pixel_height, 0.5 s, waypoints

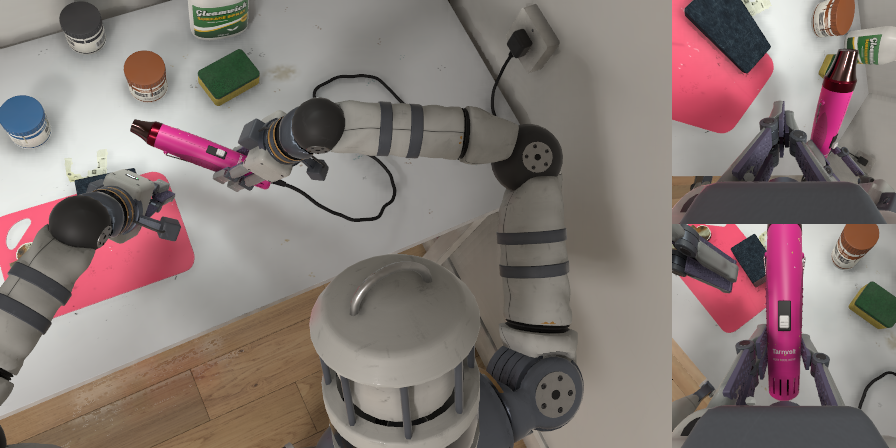R -18 995 454, -45 88 14, 29 0 96, 38. L -130 997 409, 27 80 54, 30 -60 74, 0. Camera 1131, 13 93 34, 99 -14 0

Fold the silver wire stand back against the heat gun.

R245170118500500501462 L154190145499500500540
